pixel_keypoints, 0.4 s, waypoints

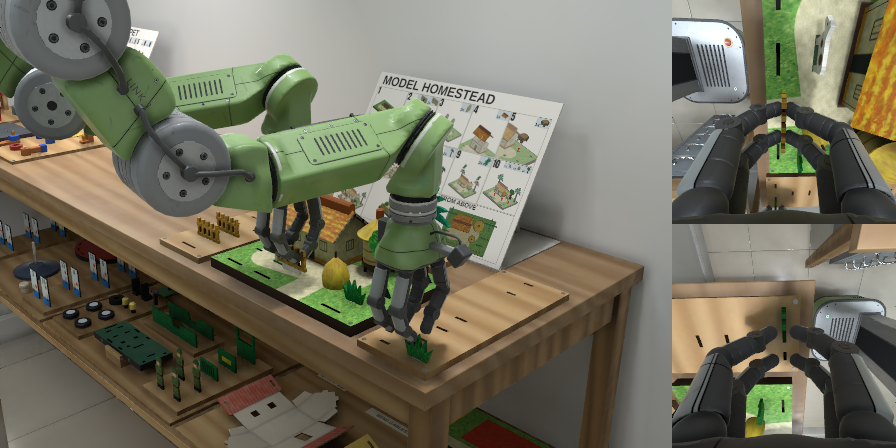R 95 131 1039, 0 93 36, -73 25 -64, 12, tips 19 -14 146, 18 14 147, -18 14 146, -18 -14 147. L -68 41 1209, 2 92 38, 73 -28 63, 0, tips 18 7 145, 18 -8 146, -18 -8 146, -18 7 146. Base. Camera 535, 0 -93 -35

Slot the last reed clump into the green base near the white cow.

R575546506581663506562677503t500499500i500500500m500500500r500500500 L487460449495571451485578450t500477485i500535476m500535476r500466476 B500500500
